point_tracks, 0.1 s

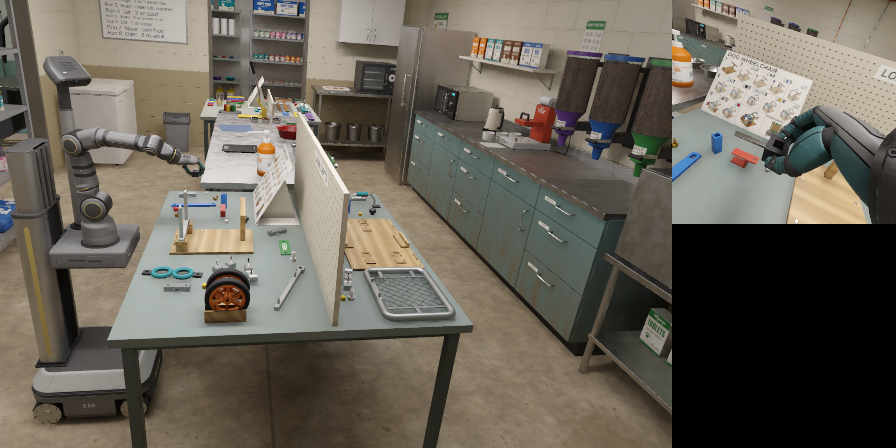R -570 -209 1952, 2 58 81, 98 -16 9, 23, tips 13 20 105, 18 56 105, 4 57 106. Base. Camera 831, 8 -92 -38
0: (186.3, 150.7, 1.855)
1: (188.8, 172.3, 1.950)
2: (199.7, 170.7, 1.954)
3: (0.013, 0.020, 0.105)
4: (0.018, 0.056, 0.105)
5: (0.004, 0.057, 0.106)
base: (0.000, 0.000, 0.000)

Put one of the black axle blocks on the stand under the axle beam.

0: (178.7, 153.5, 1.789)
1: (184.5, 175.5, 1.886)
2: (191.8, 174.5, 1.887)
3: (0.014, 0.035, 0.101)
4: (0.018, 0.048, 0.103)
5: (0.003, 0.050, 0.104)
